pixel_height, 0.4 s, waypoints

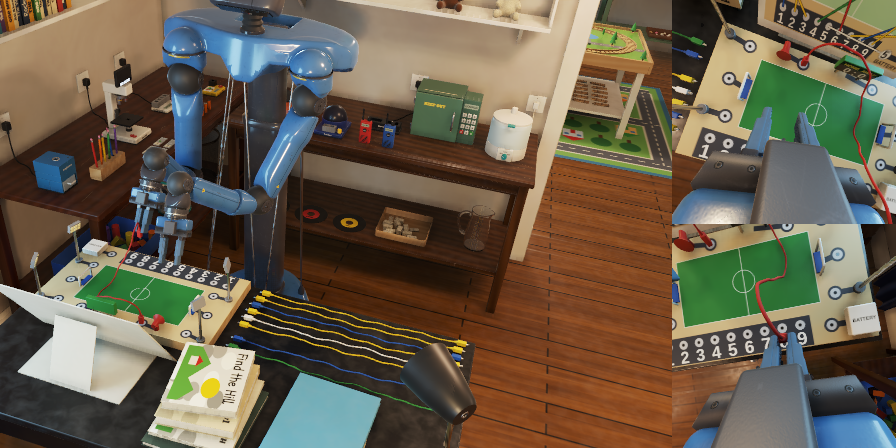R -519 1163 1677, -15 85 -51, -96 0 28, 12. L -395 1151 1509, -7 85 -53, -99 0 13, 35. Base. Camera 1306, 4 55 84, 100 -8 0

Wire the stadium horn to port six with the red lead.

R159240126500500500488 L195249161500507500500 B500500500
